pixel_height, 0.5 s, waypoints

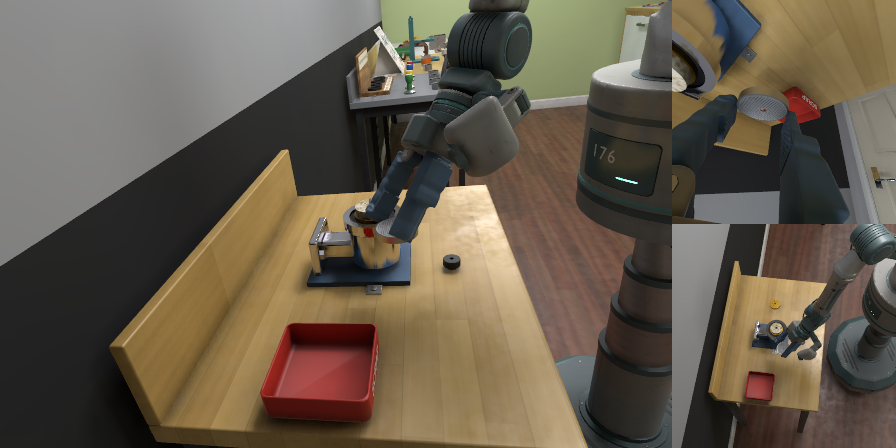R 48 255 470, -53 78 -34, 41 -12 -91, 56. Base. Camera 389, -6 45 89, 99 14 0

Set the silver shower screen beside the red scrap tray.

R433317047499486500494 B500500500
